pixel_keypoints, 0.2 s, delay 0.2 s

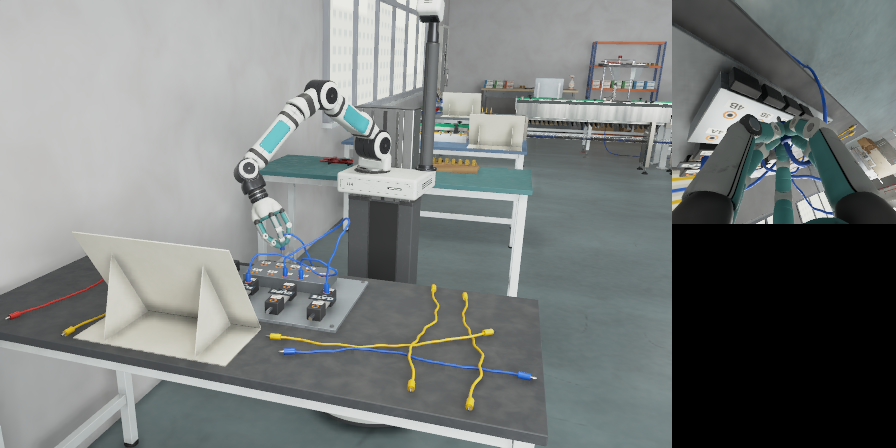R -174 59 1788, 44 90 0, 74 -36 -57, 11, tips 0 -10 144, 11 -4 146, 10 11 145, -10 11 145, -11 -4 146. Base. Camera 1499, 1 -96 -29

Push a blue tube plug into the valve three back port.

R419489457431545458440538454t500519486i469511473m479475475r520475476l531511473 B500500500
